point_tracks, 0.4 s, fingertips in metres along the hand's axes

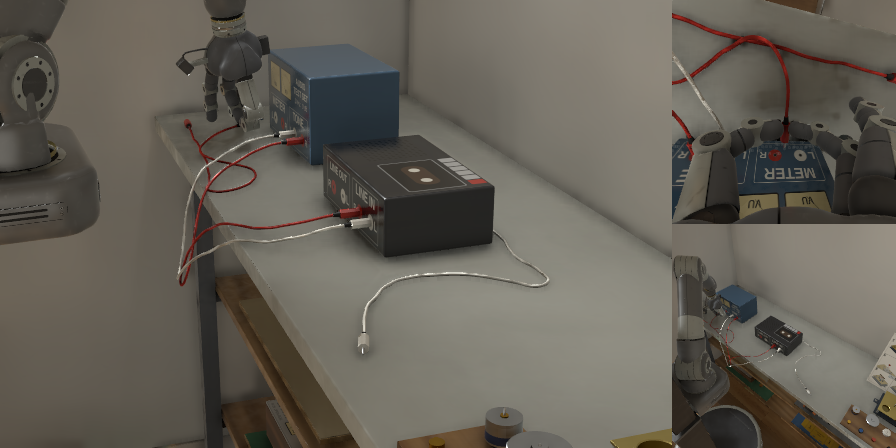R -163 -176 1990, 10 86 49, -42 -41 81, 5, tips 0 -13 157, 30 94 176, 0 16 159, -30 94 176. Base. Camera 571, -1 -94 -35
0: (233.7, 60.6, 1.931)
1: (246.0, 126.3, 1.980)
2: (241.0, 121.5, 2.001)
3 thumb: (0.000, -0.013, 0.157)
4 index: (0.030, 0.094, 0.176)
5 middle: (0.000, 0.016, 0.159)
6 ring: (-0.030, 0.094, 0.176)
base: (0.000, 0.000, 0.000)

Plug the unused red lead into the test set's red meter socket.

0: (239.8, 64.7, 1.934)
1: (252.4, 129.7, 1.984)
2: (249.0, 125.8, 2.001)
3 thumb: (0.000, -0.009, 0.155)
4 index: (0.030, 0.095, 0.176)
5 middle: (0.000, 0.010, 0.157)
6 ring: (-0.030, 0.095, 0.176)
base: (0.000, 0.000, -0.001)
